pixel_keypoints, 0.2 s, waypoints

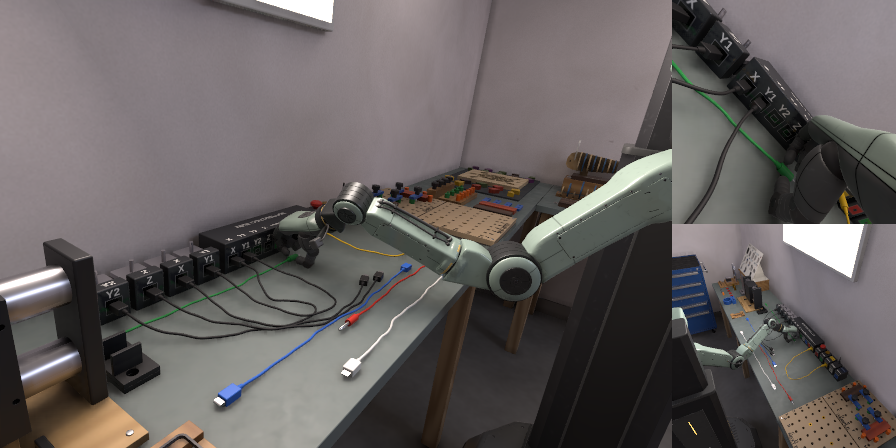R -106 88 1007, -15 78 61, -79 -47 40, 11, tips 22 35 128, 23 77 130, 8 52 89, -13 48 80. Base. Camera 425, 9 -94 -33

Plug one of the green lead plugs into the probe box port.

R458498510459557510452551507t500504501i500496501m500500500r500501500 B500500501
